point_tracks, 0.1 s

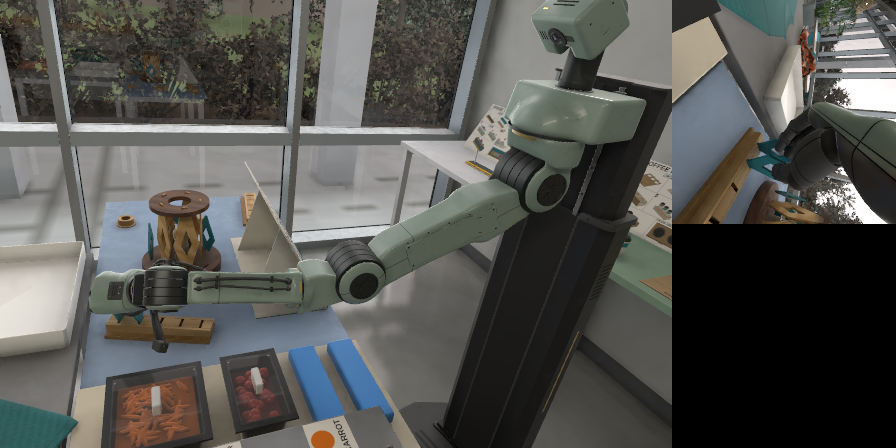R -438 169 953, -14 22 96, -99 -7 -12, 19, tips 19 37 149, 31 76 150, 8 75 150, -13 49 80. Base. Camera 1486, 11 -89 -44
0: (109.4, 299.2, 0.837)
1: (138.7, 303.0, 0.955)
2: (119.3, 302.1, 0.951)
3: (0.019, 0.037, 0.149)
4: (0.031, 0.076, 0.150)
5: (0.008, 0.075, 0.150)
6: (-0.013, 0.049, 0.080)
base: (0.000, 0.000, 0.000)

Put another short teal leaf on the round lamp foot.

0: (111.8, 302.2, 0.849)
1: (140.4, 305.6, 0.967)
2: (121.2, 304.8, 0.962)
4: (0.031, 0.075, 0.149)
base: (0.000, 0.000, -0.001)
